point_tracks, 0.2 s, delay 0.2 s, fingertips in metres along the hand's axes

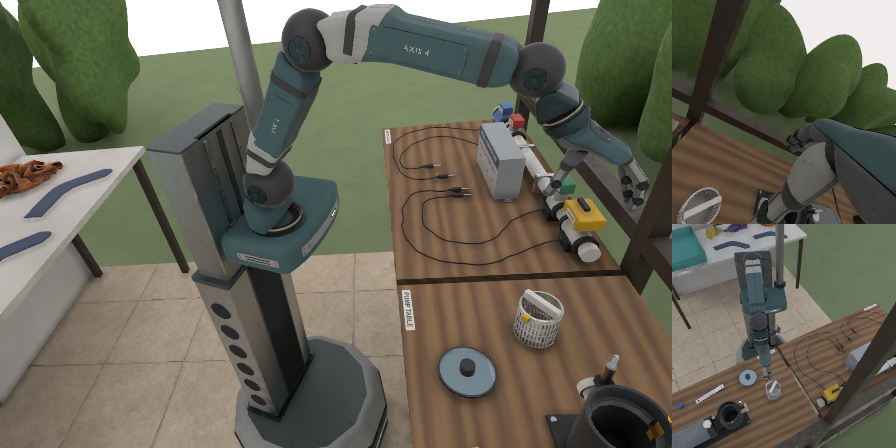R 419 -48 696, 11 78 61, 91 16 -37, 96, tips 15 -12 123, 21 106 124, 4 106 125. Base. Camera 839, -11 -78 -61
0: (608.5, 127.1, 0.623)
1: (549.0, 189.2, 0.718)
2: (628.7, 198.8, 0.675)
3 thumb: (0.015, -0.012, 0.123)
4 index: (0.021, 0.106, 0.124)
5 middle: (0.004, 0.106, 0.125)
base: (0.000, 0.000, 0.000)

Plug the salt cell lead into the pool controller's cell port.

0: (608.9, 127.3, 0.623)
1: (549.4, 189.4, 0.718)
2: (629.0, 199.0, 0.674)
base: (0.001, 0.000, 0.194)
